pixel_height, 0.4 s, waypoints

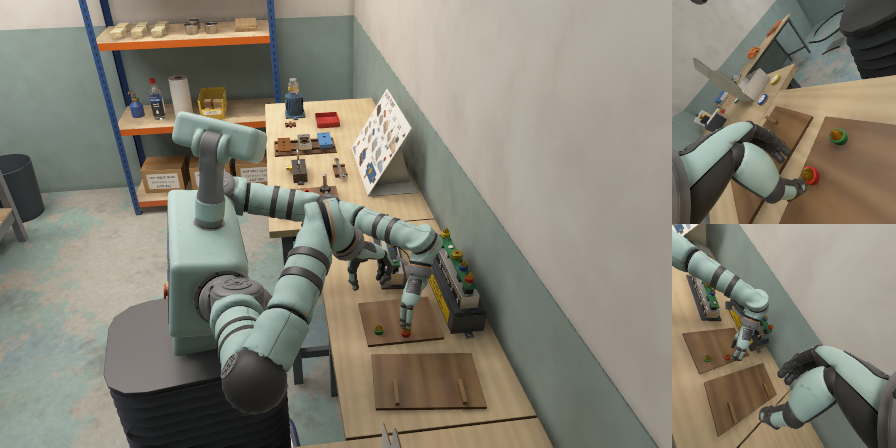R 55 667 801, 0 100 0, 90 0 44, 42, tips 13 12 105, 18 66 105, 3 67 105. L 168 937 974, 0 100 0, 30 0 96, 33, tips 13 -16 104, 18 -62 106, 3 -62 105. Base. Camera 1002, -1 55 83, 100 1 0

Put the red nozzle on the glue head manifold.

R367280335500500500501t500499500i500500500m500500500 L405330023500500500501t500501500i499500500
